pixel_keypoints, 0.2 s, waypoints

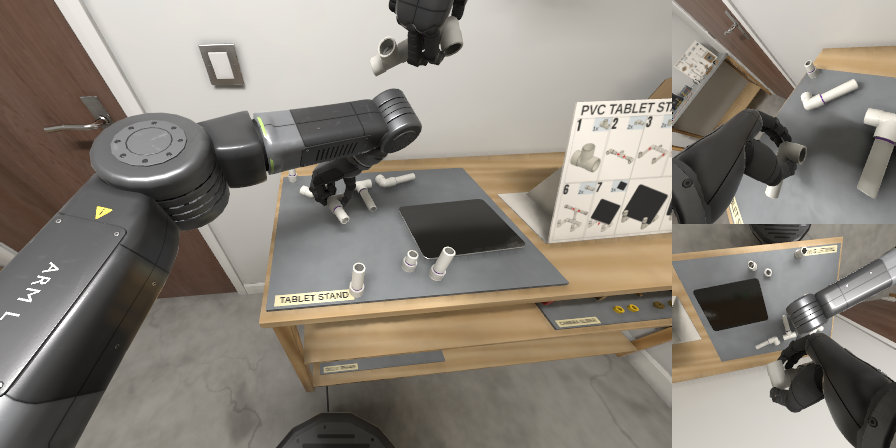R 157 -275 323, 50 -16 85, -45 79 41, 36, tips 15 21 124, 24 72 126, 6 71 125, -10 43 56, -22 42 50. L -4 -56 523, 1 71 71, 94 24 -25, 27, tips 15 -26 124, 24 -67 125, 6 -68 125, -10 -43 56, -22 -42 50. Base. Head 0 35. Camera 410, 0 -71 -71

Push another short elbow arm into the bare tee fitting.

R602123493618196515598242491t503530491i500485496m499485494r500500500l501499501 L491384479502458490489454486t502476492i498511497m500510497r500500500l501501501 E499501
